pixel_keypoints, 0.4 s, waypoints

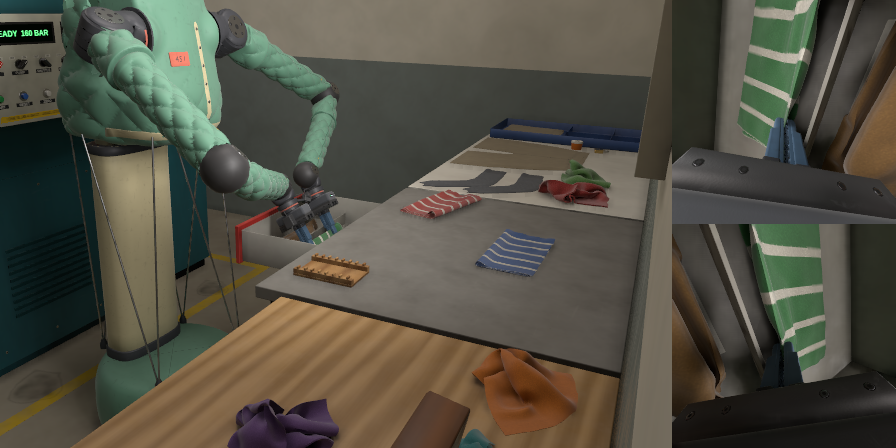R -83 67 2014, 47 88 4, 76 -38 -53, 3. L -13 23 2143, 42 90 -4, -76 38 53, 4. Base. Camera 1393, 2 -95 -32

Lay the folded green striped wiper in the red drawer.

R455480500469533501476527498 L480461499492512501499506499 B500500500
